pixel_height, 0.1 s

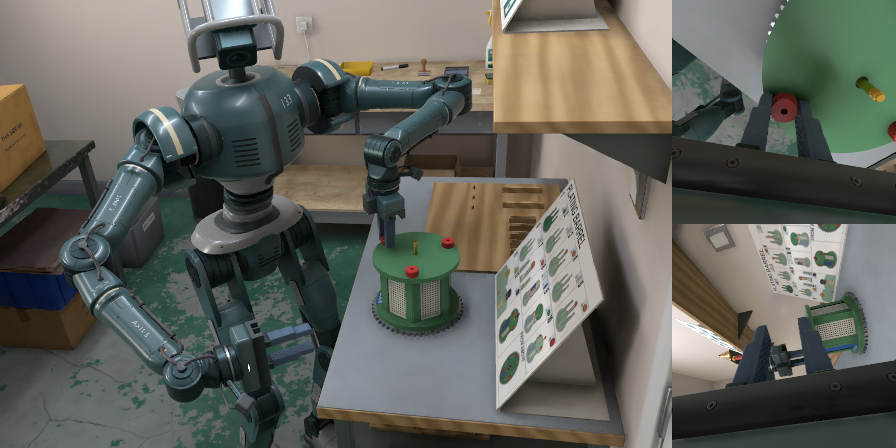R -114 719 858, 92 1 38, -1 100 0, 30. L 49 749 1214, 0 100 -1, 32 0 -95, 25. Base. Camera 905, -4 50 86, 100 8 0

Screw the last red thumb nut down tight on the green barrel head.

R304338185 L387237156501554499475
